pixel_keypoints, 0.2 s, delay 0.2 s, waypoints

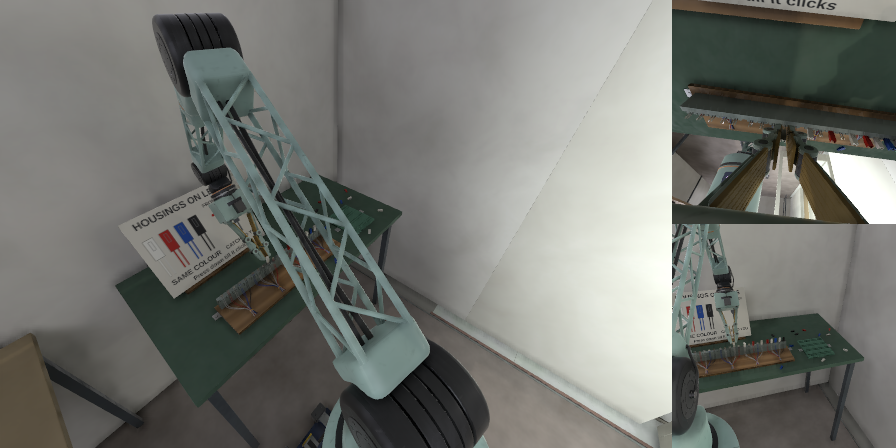R -270 107 979, 46 85 26, 63 -51 58, 10. Camera 820, 0 -76 -65

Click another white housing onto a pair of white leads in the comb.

R409501502424545506428540499
